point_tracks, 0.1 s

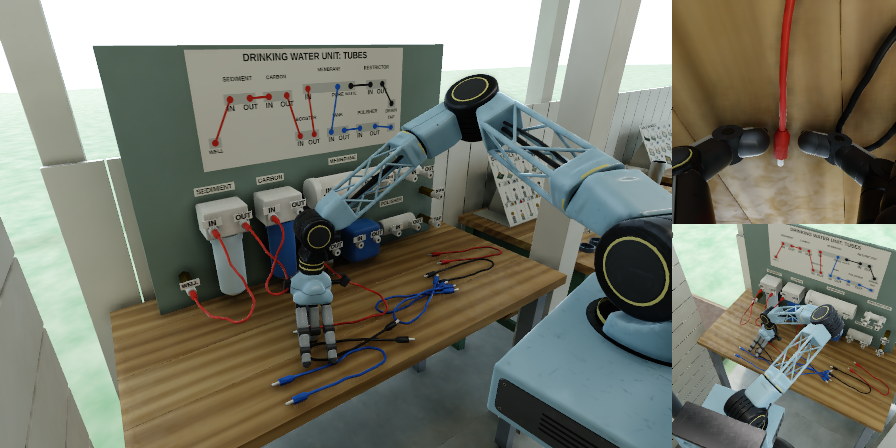R -73 275 969, -8 94 34, 28 34 -90, 26, tips 0 -25 157, 30 126 156, 0 23 160, -30 125 157. Base. Camera 636, -3 -92 -39
0: (309.0, 289.3, 0.928)
1: (304.6, 325.4, 0.989)
2: (308.4, 336.0, 0.948)
3: (0.000, -0.025, 0.157)
4: (0.030, 0.126, 0.156)
5: (0.000, 0.023, 0.160)
6: (-0.030, 0.125, 0.157)
base: (0.000, 0.000, 0.000)

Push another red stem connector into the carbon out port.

0: (309.6, 291.2, 0.927)
1: (305.0, 327.4, 0.986)
2: (308.3, 336.5, 0.953)
3: (0.000, -0.021, 0.157)
4: (0.030, 0.125, 0.157)
5: (0.000, 0.018, 0.160)
6: (-0.030, 0.125, 0.156)
